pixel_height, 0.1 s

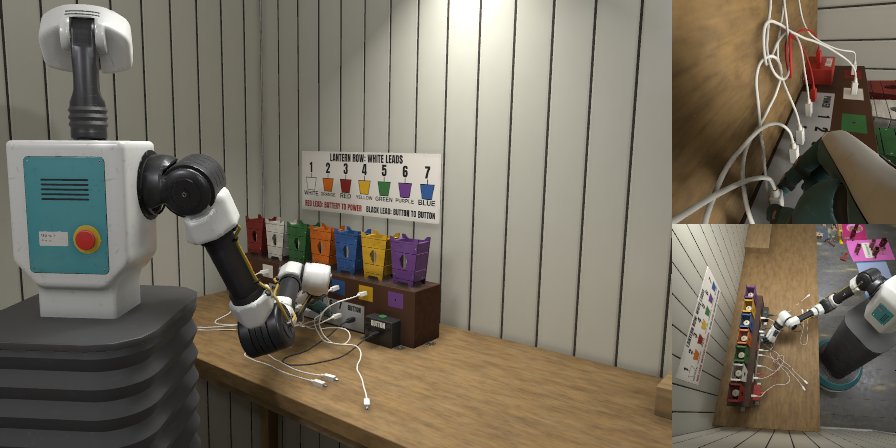R -32 486 1623, 50 66 56, -74 0 67, 0, tips 15 37 124, 16 58 126, 7 45 63, -11 43 56, -22 42 51. Base. Camera 530, 0 14 99, 100 0 0

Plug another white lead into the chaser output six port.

R324311045500500500501t501512496i502487496m500500501r500500500l500500500
